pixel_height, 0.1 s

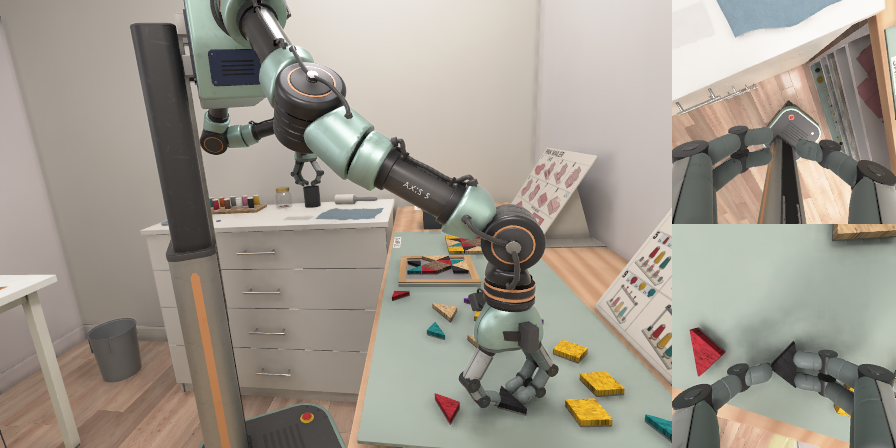R 202 376 448, 0 100 0, 97 0 25, 20, tips 0 -20 130, 12 17 131, -12 17 130. L -113 179 1360, 1 100 0, 81 -1 -58, 22, tips 0 20 130, 12 -19 131, -12 -19 130. Base. Camera 390, -2 24 97, 100 8 0

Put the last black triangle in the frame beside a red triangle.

R505400014500500500485t500503498i500498499m500498499 L308185211500500500501i500500500m500500500 B500500500
